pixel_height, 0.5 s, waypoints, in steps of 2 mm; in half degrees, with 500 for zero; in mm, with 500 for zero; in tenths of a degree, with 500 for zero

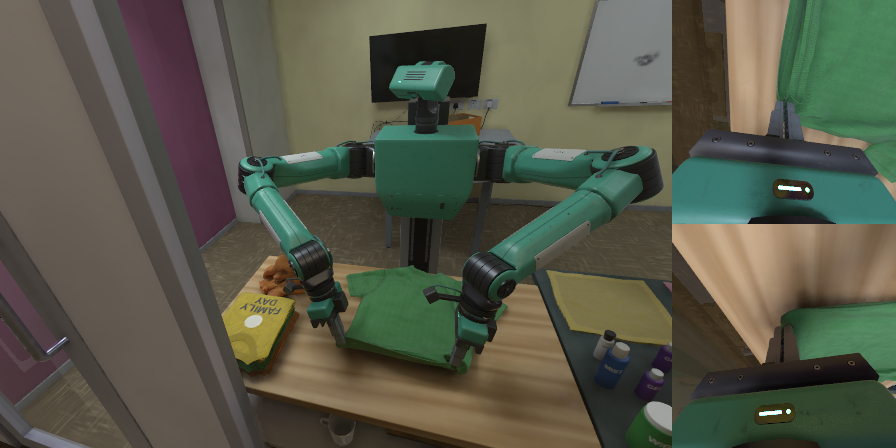R -31 591 525, 27 94 -20, 27 13 95, 2. L 212 586 451, -21 97 -8, 32 15 94, 4. Base. Camera 1458, -3 48 88, 100 7 0

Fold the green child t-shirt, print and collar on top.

R333363420499500500498 L453388422499500500496 B500500500
